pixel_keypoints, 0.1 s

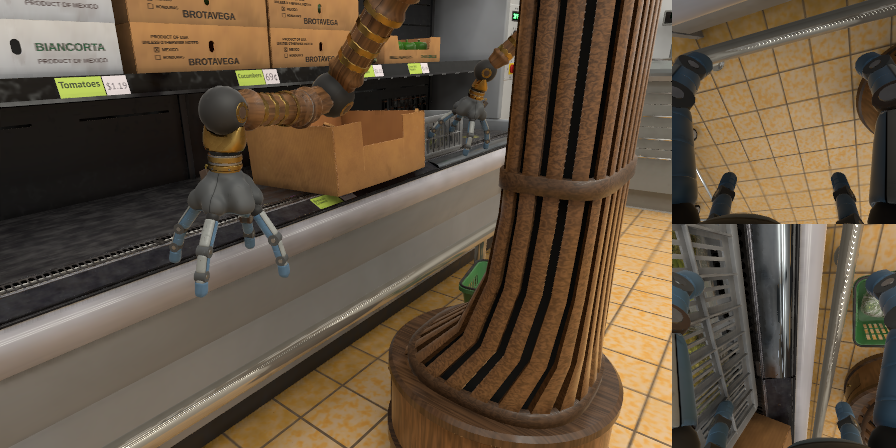R 492 -336 1844, -22 82 53, 1 55 -84, 195, tips 0 -116 175, 118 0 174, 0 118 174, -116 0 175. L -205 72 874, -5 94 33, 20 -32 93, 195, tips 0 110 179, 110 0 179, 0 -110 179, -110 0 179. Camera 1052, -3 -94 -33

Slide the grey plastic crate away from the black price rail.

R624332512607359511620389512t500498499m500500501r494496497 L390465500
